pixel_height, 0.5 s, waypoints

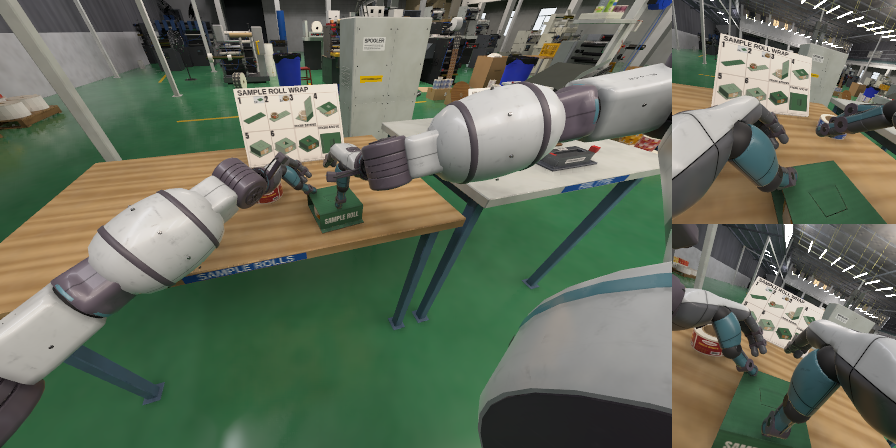R -5 328 563, -25 89 38, -21 -44 88, 119, tips 22 -10 151, 30 128 154, 6 130 154. L -87 355 608, 64 67 38, 34 19 -92, 45, tips 22 -25 153, 30 -91 154, 6 -92 154. Camera 437, 0 65 76, 100 0 0

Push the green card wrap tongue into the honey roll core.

R327177089501500501499t499496500i500502500m500500500 L307182082500500501511t491511500m500501500
